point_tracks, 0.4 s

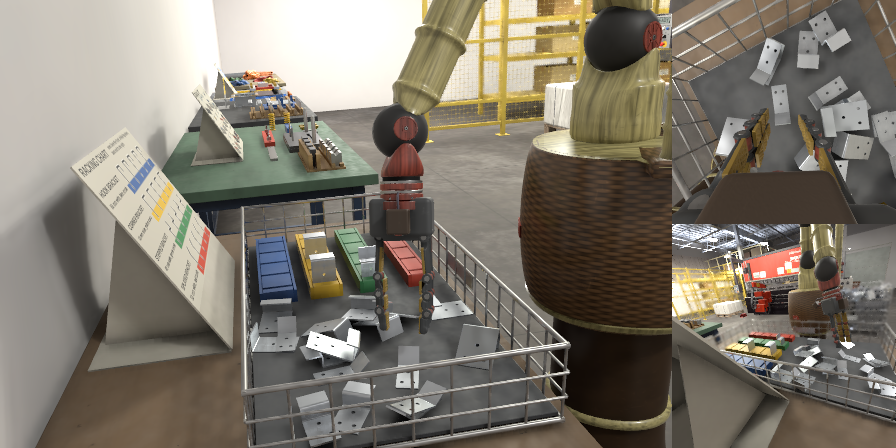R 103 139 857, 3 100 6, -96 1 26, 47. Base. Camera 500, -6 -95 -31
0: (401.4, 236.1, 0.850)
1: (425.7, 316.2, 0.848)
2: (381.1, 314.8, 0.865)
base: (0.000, 0.000, 0.000)

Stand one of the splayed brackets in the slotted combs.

0: (405.8, 237.2, 0.846)
1: (429.3, 317.2, 0.848)
2: (384.2, 316.2, 0.860)
